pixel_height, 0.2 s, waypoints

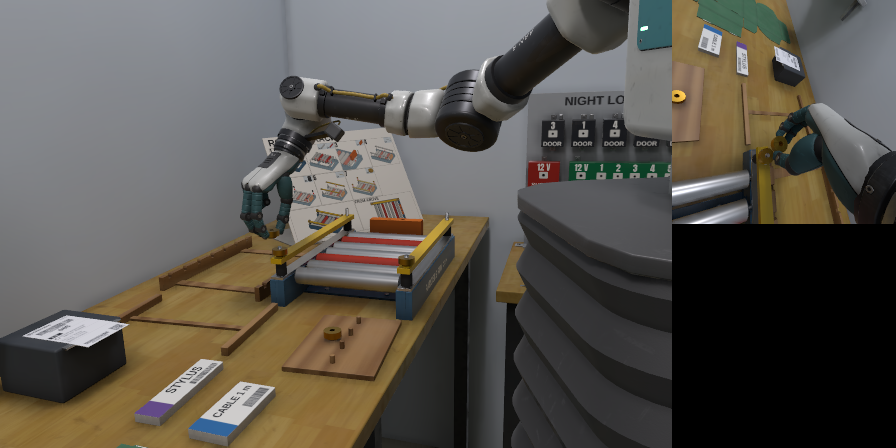R -125 237 1014, 0 100 0, -79 0 -62, 18, tips 15 31 124, 24 65 125, 6 63 125, -10 43 56, -22 42 51. Base. Camera 380, -1 22 97, 100 4 0

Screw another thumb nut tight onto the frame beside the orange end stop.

R269228143500500500485t502518494i498488496m500493497r500500500l500500500 B496495493
